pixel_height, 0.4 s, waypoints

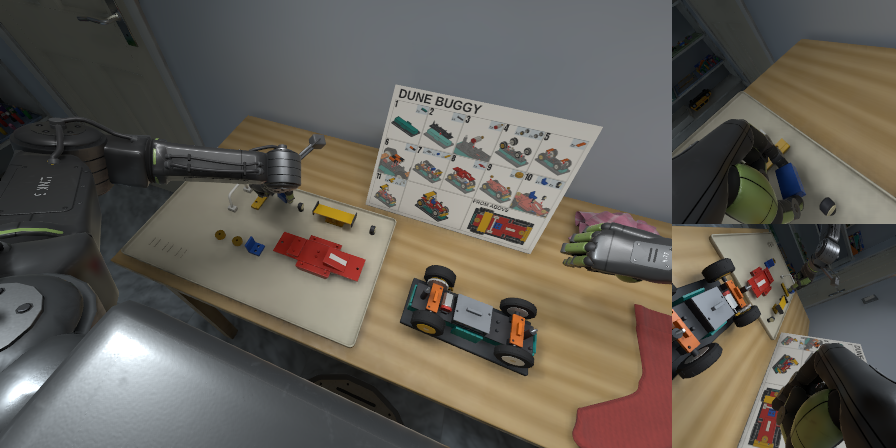R 420 464 244, 1 89 46, -94 -16 31, 0, tips 21 44 80, 17 48 124, 6 43 75, -10 40 66, -22 39 60. L -133 558 486, 14 98 13, 72 0 -70, 18, tips 15 -24 124, 15 -68 125, 6 -45 63, -10 -42 57, -22 -41 51. Base. Head 22 55. Camera 624, 0 82 58, 100 0 0

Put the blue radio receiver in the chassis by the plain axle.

R570261160500500501500t500500500i500500500m500500500r500500500l500500500 L307202085501521499485t501490498i501509498m500499499r501501500l500499499 B500500500 E497499
